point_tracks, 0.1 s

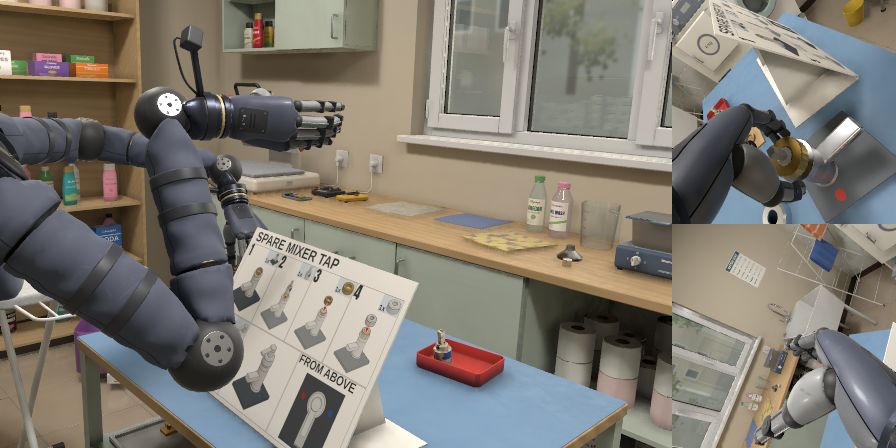R -51 -182 967, 40 -28 87, 91 27 -33, 96, tips 15 -12 123, 21 106 124, 4 106 125, -13 107 122, -28 104 102. L -203 95 1352, -4 97 22, -56 -20 80, 56, tips 15 -11 125, 24 -82 125, 6 -82 125, -10 -39 63, -22 -39 57. Base. Camera 527, 3 -98 -21
0: (261.2, 112.5, 0.862)
1: (267.6, 94.6, 0.986)
2: (335.8, 110.3, 0.948)
3: (0.015, -0.012, 0.123)
4: (0.021, 0.106, 0.124)
5: (0.004, 0.106, 0.125)
6: (-0.013, 0.107, 0.122)
7: (-0.028, 0.104, 0.102)
10: (239.0, 212.6, 1.326)
11: (231.0, 263.6, 1.383)
12: (246.7, 272.9, 1.322)
13: (0.015, -0.011, 0.125)
14: (0.024, -0.082, 0.125)
15: (0.006, -0.082, 0.125)
16: (-0.010, -0.039, 0.063)
17: (-0.022, -0.039, 0.057)
base: (0.000, 0.000, 0.000)

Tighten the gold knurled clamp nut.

0: (261.8, 112.4, 0.862)
1: (268.2, 94.4, 0.986)
2: (336.5, 110.2, 0.947)
10: (239.2, 212.2, 1.325)
11: (226.1, 264.6, 1.372)
12: (252.4, 271.4, 1.330)
15: (0.007, -0.082, 0.125)
16: (-0.010, -0.040, 0.065)
17: (-0.021, -0.039, 0.059)
